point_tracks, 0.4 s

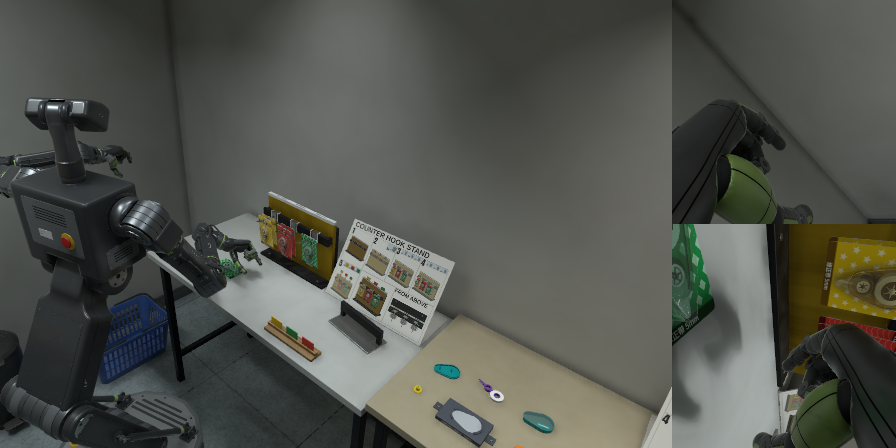R -321 163 1770, 59 80 -10, 58 -34 74, 43, tips 15 7 124, 15 87 126, 6 43 75, -10 40 66, -21 39 60. L -823 -220 1806, 10 54 84, -27 83 -50, 38, tips 15 -10 124, 15 -83 126, 6 -44 74, -10 -41 66, -21 -39 59. Base. Camera 1829, 5 -88 -47
0: (233.2, 240.4, 1.782)
1: (245.1, 269.0, 1.746)
2: (256.9, 262.3, 1.793)
3: (0.015, 0.007, 0.124)
4: (0.015, 0.087, 0.126)
5: (0.006, 0.043, 0.075)
6: (-0.010, 0.040, 0.066)
7: (-0.021, 0.039, 0.060)
10: (108.4, 145.8, 1.706)
11: (120.3, 172.4, 1.792)
12: (127.7, 161.0, 1.821)
13: (0.015, -0.010, 0.124)
14: (0.015, -0.083, 0.126)
15: (0.006, -0.044, 0.074)
16: (-0.010, -0.041, 0.066)
17: (-0.021, -0.039, 0.059)
base: (0.000, 0.000, 0.000)

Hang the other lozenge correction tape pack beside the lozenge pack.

0: (221.3, 230.6, 1.816)
1: (226.7, 261.8, 1.809)
2: (239.5, 255.5, 1.851)
5: (0.006, 0.043, 0.074)
7: (-0.021, 0.039, 0.059)
10: (108.4, 145.8, 1.706)
11: (120.4, 172.4, 1.792)
12: (127.7, 161.0, 1.821)
